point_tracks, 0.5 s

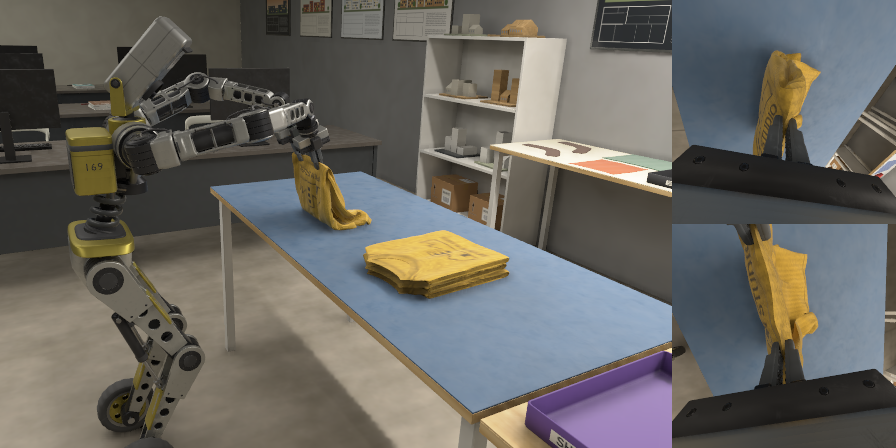R -59 -200 1892, 23 79 56, 83 -46 31, 6. L -121 -240 2003, 35 86 36, 83 -46 30, 6. Base. Camera 646, 3 -95 -32
0: (308.5, 132.5, 1.825)
1: (314.5, 165.5, 1.888)
2: (320.8, 162.2, 1.896)
10: (288.4, 124.8, 1.959)
11: (304.3, 154.4, 2.007)
12: (298.0, 157.5, 1.999)
base: (0.000, 0.000, 0.000)

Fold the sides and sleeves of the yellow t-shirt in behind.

0: (297.8, 142.3, 1.817)
1: (305.7, 174.4, 1.883)
2: (311.6, 171.1, 1.890)
10: (278.3, 134.1, 1.953)
11: (295.4, 162.9, 2.001)
12: (289.7, 166.0, 1.994)
